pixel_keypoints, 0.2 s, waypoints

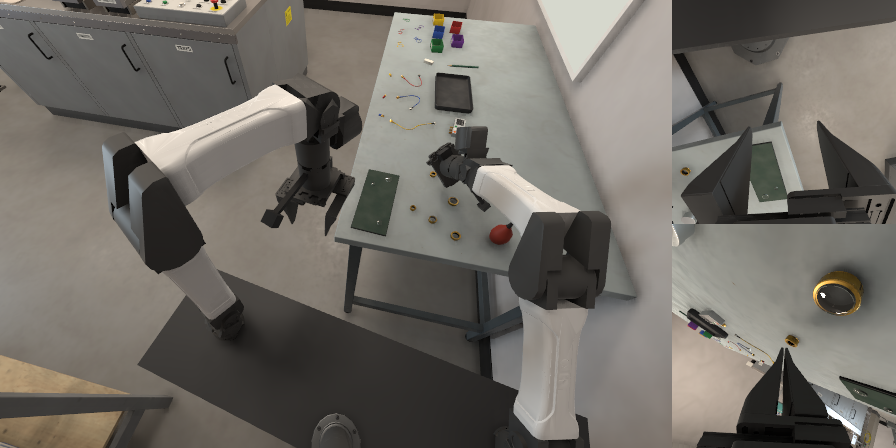R 323 -144 808, -4 -29 96, -80 59 14, 2. L -55 2 560, 0 57 82, -92 -32 23, 75. Camera 1493, 0 -54 -84

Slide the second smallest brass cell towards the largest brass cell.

R622432512606418508599426509 L467440500
